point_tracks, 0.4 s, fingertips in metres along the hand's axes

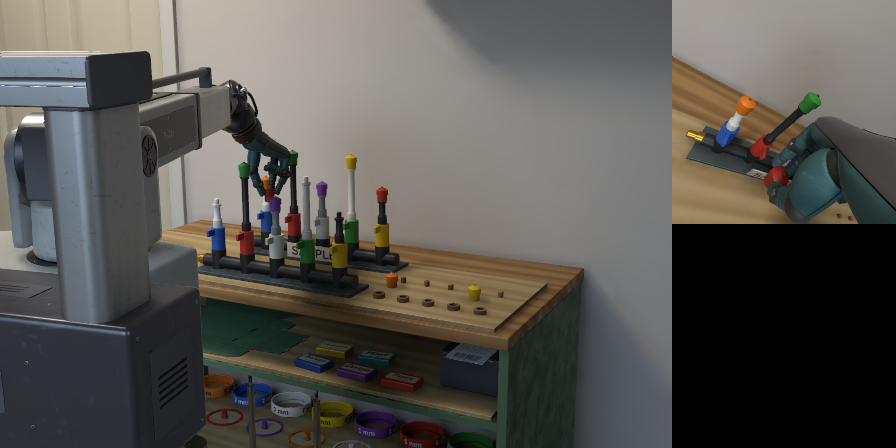R -147 -76 1938, 1 97 23, 76 -16 64, 15, tips 16 32 121, 25 62 123, 5 62 122, -8 28 65, -17 31 56. Base. Camera 1384, -1 -97 -23
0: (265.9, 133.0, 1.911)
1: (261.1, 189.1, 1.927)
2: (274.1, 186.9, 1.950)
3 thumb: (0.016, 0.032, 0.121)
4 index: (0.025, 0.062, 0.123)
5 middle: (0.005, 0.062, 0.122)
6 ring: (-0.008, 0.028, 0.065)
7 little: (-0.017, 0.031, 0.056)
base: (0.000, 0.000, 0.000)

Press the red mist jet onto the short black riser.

0: (294.4, 115.0, 1.843)
1: (292.4, 172.9, 1.863)
2: (299.3, 171.5, 1.878)
3 thumb: (0.019, 0.060, 0.108)
4 index: (0.021, 0.046, 0.118)
5 middle: (0.005, 0.047, 0.116)
6 ring: (-0.008, 0.029, 0.063)
7 little: (-0.017, 0.031, 0.058)
